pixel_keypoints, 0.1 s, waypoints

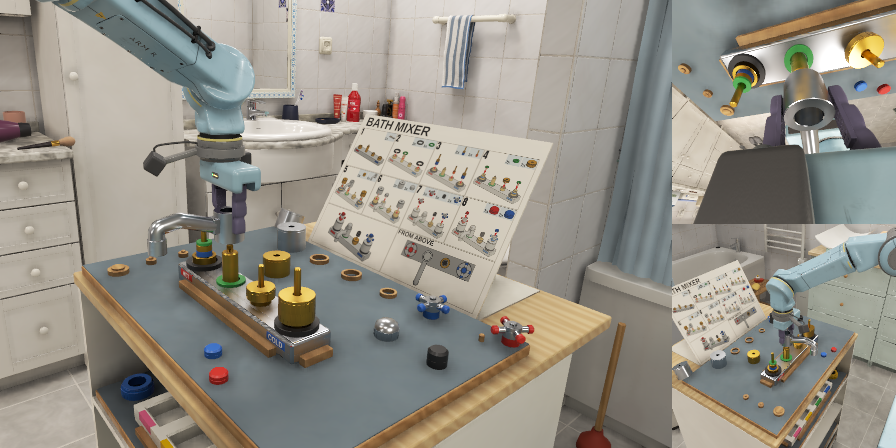R -169 -11 779, -4 95 30, 64 26 -72, 43. Base. Camera 1179, 4 -95 -30

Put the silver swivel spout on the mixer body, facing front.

R384373502377486498395499507 B501500500
